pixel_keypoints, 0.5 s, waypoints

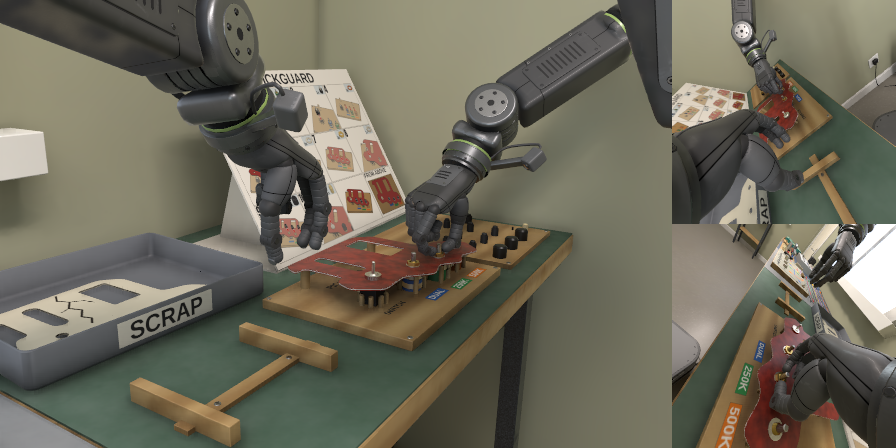R 129 41 772, -6 97 23, -78 10 -62, 6, tips 14 26 90, 15 52 91, 5 36 60, -8 34 53, -18 33 49. L -39 18 556, -1 97 26, -52 22 -82, 40, tips 13 -13 104, 20 -66 105, 6 -65 105, -8 -34 56, -18 -33 50. Base. Camera 273, 1 -96 -26

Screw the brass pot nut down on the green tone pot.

R602406501597544499601550493t500500500i500500500m500500502r500500502l500500501 L455332501438540504472518497t500500500i500501500m500499500r499500499l500500500 B500500500
